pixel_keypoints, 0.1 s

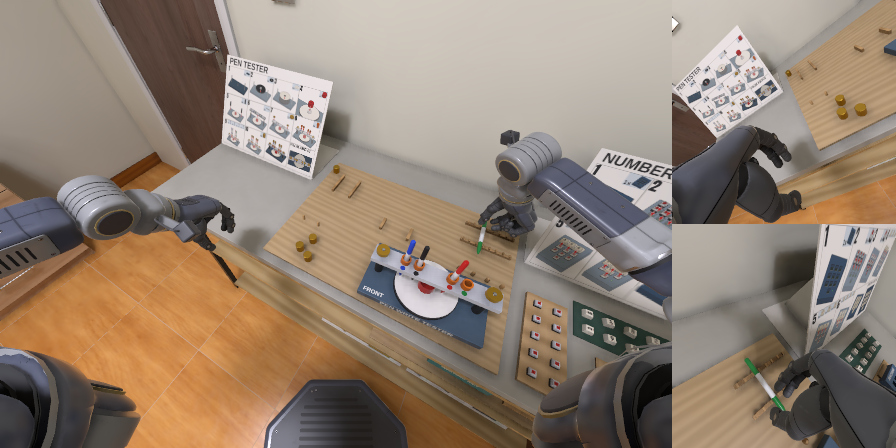R 378 -4 627, -24 44 87, 96 22 15, 19, tips 15 30 124, 24 64 126, 6 64 126, -10 40 66, -21 40 59. L -261 27 570, 0 62 79, -38 73 -57, 38, tips 15 -20 125, 24 -74 125, 6 -73 125, -10 -40 66, -21 -39 59. Base. Head 0 52. Camera 593, 0 -62 -79

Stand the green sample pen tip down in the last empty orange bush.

R684445546643488542662496524t500500500r500500499l500500499 L360461500373534496392502503t500500500m500500500r500500500l500500500 B500500500
